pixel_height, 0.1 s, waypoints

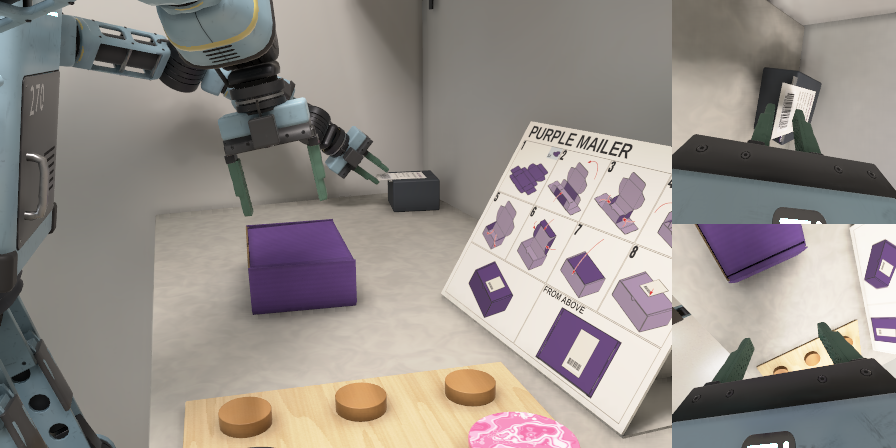R -76 198 866, 17 98 1, 98 -17 0, 90. L 90 312 1596, 73 61 30, 64 -77 2, 26. Base. Camera 397, -1 26 96, 100 4 0

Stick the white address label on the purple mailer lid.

R283197199500501499500 L377172086500500500474 B500500500
